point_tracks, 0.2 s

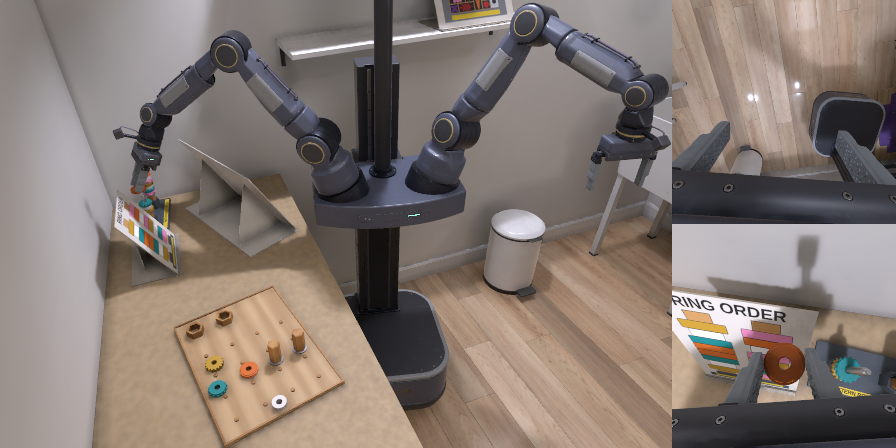R -607 -119 1452, -37 89 28, -55 -45 70, 42. L 675 -100 1150, 5 82 57, -100 9 -4, 110. Base. Camera 1730, -5 -82 -57
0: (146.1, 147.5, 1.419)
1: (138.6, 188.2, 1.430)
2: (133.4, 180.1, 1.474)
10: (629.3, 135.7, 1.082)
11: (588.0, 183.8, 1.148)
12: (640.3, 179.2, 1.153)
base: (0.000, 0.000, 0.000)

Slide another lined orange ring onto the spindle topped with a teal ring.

0: (145.0, 141.6, 1.458)
1: (136.1, 180.1, 1.476)
2: (133.6, 173.3, 1.515)
